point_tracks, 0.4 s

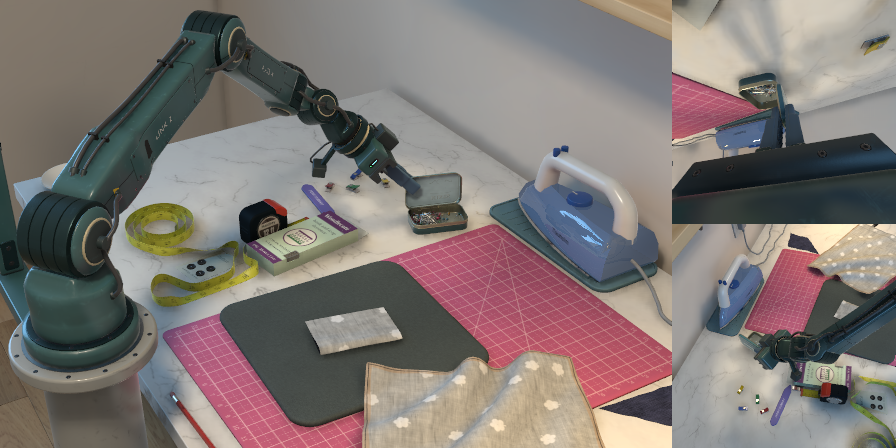R 124 -67 1872, 70 54 47, -19 -50 85, 6. Camera 968, -2 -86 -51
0: (359.5, 141.9, 1.815)
1: (411.1, 186.4, 1.861)
2: (407.3, 179.2, 1.883)

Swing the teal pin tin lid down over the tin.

0: (360.4, 144.5, 1.810)
1: (409.2, 184.3, 1.871)
2: (406.7, 176.8, 1.886)
